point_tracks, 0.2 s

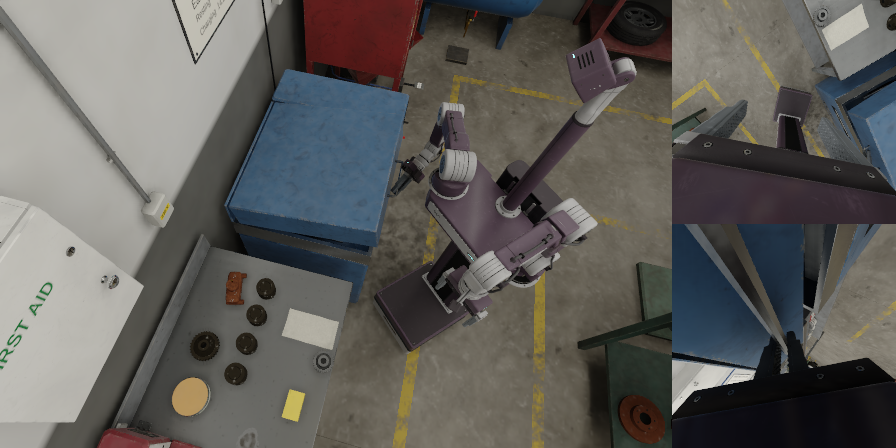R 271 -149 1763, -66 75 9, 64 49 59, 12. L 325 220 1065, -3 46 89, -51 -77 38, 110. Camera 2526, 3 -46 -89
0: (411.9, 170.4, 1.753)
1: (392.3, 188.4, 1.754)
2: (396.1, 192.2, 1.773)
10: (467.1, 289.5, 0.959)
11: (438.3, 283.1, 1.090)
12: (467.7, 323.2, 1.040)

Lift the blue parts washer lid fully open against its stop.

0: (413.5, 164.1, 1.718)
1: (394.3, 183.2, 1.719)
2: (396.7, 185.7, 1.731)
10: (467.6, 289.6, 0.959)
11: (438.7, 283.2, 1.090)
12: (468.0, 323.3, 1.041)
